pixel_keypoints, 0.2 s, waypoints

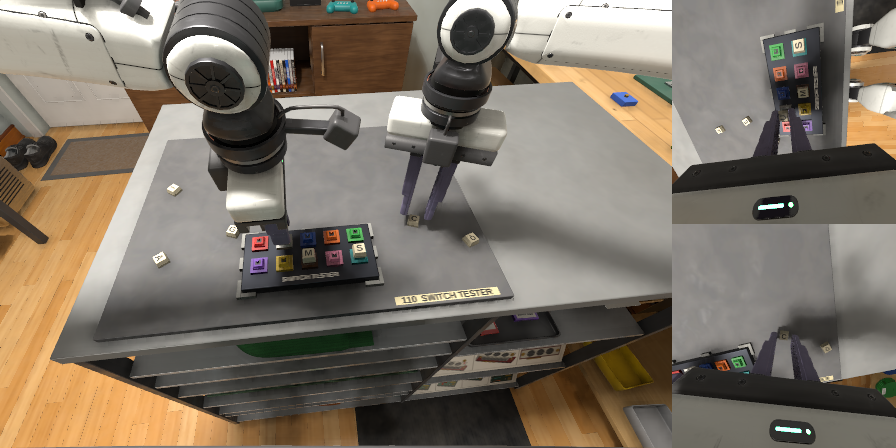R 129 -26 480, 0 62 79, 96 22 -17, 26. L -79 7 433, -1 47 88, 11 88 -47, 17. Base. Head 0 52. Camera 412, 0 -62 -79

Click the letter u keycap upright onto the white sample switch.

R600381500 L427431504444516512444498493 B500500500
